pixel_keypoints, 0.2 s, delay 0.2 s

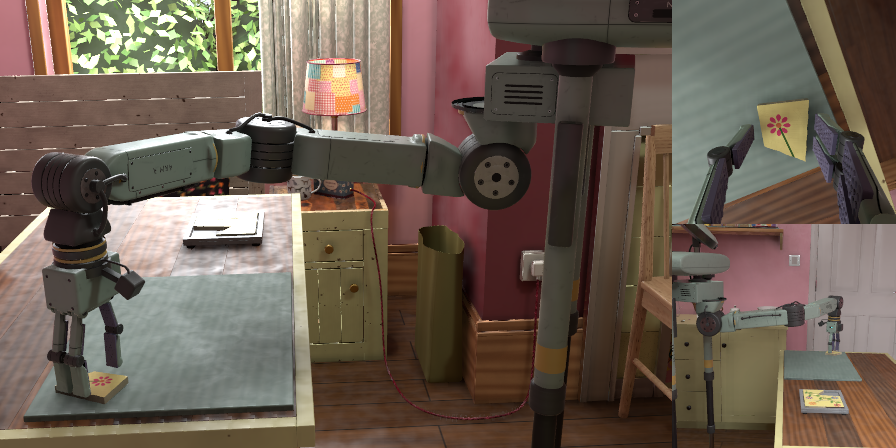R -311 184 1016, 1 95 31, -40 29 -87, 66. Base. Camera 1279, -1 -95 -30

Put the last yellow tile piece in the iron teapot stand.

R250591502277702495241738510
